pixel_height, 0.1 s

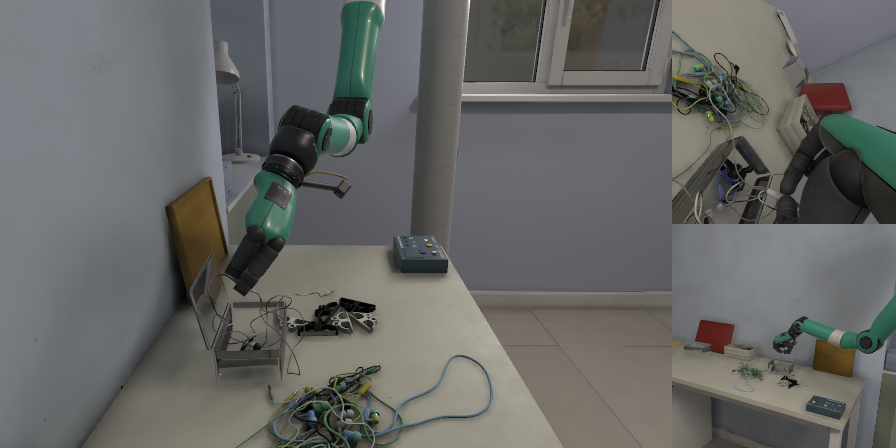R -141 288 582, -50 86 -8, 5 -7 -100, 0, tips 24 44 133, 28 67 135, 9 56 78. Camera 405, 0 31 95, 100 0 0

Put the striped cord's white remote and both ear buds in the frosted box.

R238293106500500500500t500504499i500496499m500500500
